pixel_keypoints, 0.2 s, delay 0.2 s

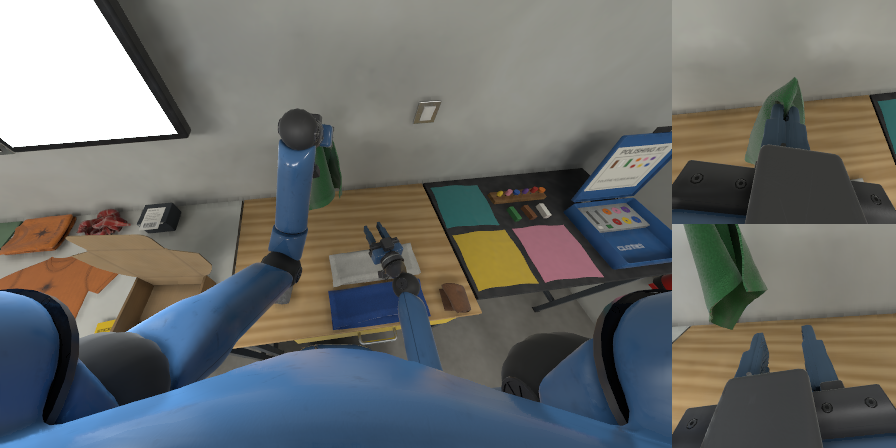R 127 16 773, -32 -72 62, 95 -27 18, 37. L -44 -249 645, 12 -30 95, 99 14 -9, 4. Base. Head 0 56. Camera 1662, 0 -56 -83

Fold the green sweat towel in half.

R551545504528506505543500503 L496371483505363475500363474 B500500500
